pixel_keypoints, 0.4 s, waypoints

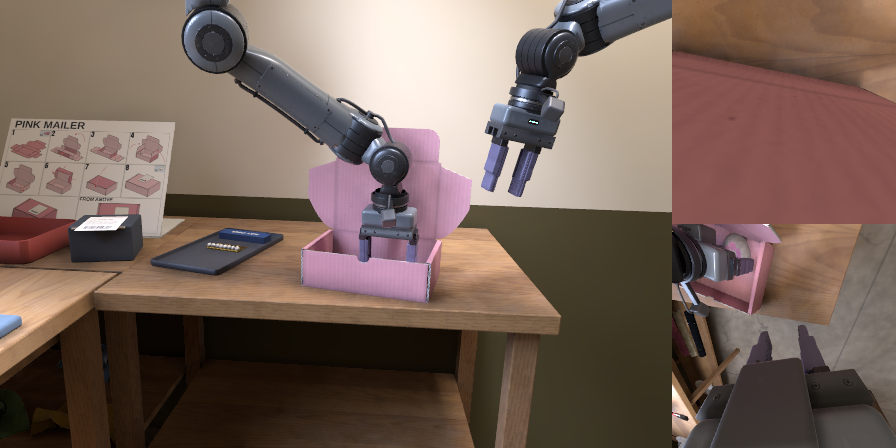R 271 -63 828, -22 93 29, 96 15 25, 40. L 99 88 976, 0 95 31, 95 9 -29, 77. Base. Camera 1130, 2 -97 -24

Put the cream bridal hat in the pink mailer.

R689331500 L552479500579574498522563503 B500500500
